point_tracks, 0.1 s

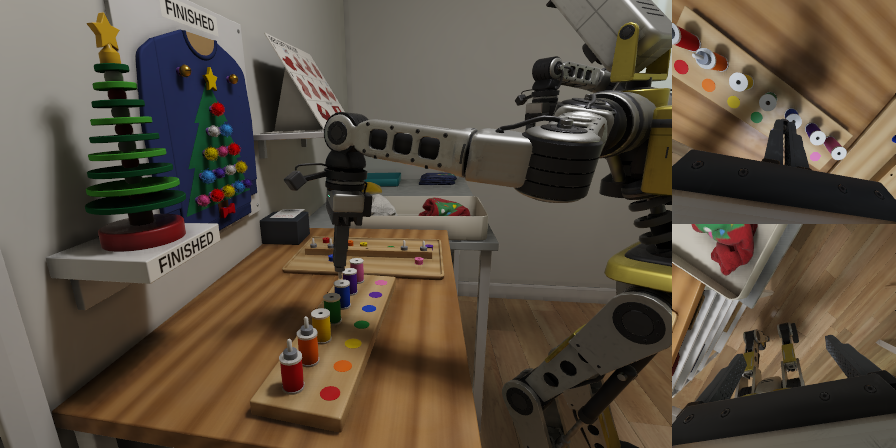R 599 -230 1114, 5 96 27, 82 -20 54, 110. L 6 58 651, -6 96 26, -11 -27 96, 5. Base. Camera 356, -5 -96 -27
0: (543.4, 101.7, 1.081)
1: (527.4, 146.5, 1.079)
2: (550.7, 142.8, 1.149)
10: (343.5, 187.6, 0.620)
11: (337.8, 254.2, 0.663)
12: (339.5, 259.3, 0.640)
base: (0.000, 0.000, 0.000)

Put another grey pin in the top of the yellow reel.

0: (543.4, 101.8, 1.081)
1: (527.4, 146.6, 1.079)
2: (550.7, 142.9, 1.149)
10: (332.8, 193.5, 0.575)
11: (327.1, 265.1, 0.616)
12: (328.3, 269.8, 0.597)
